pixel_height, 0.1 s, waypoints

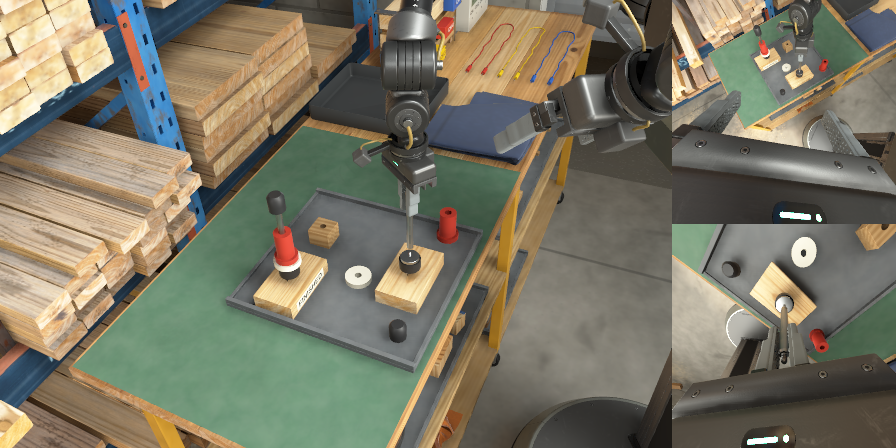R 68 763 913, 0 100 0, -45 0 89, 12. L 204 422 609, -42 73 54, 90 24 37, 110. Camera 982, -6 66 75, 100 9 0

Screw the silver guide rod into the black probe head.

R408208211500500500488 L547136560
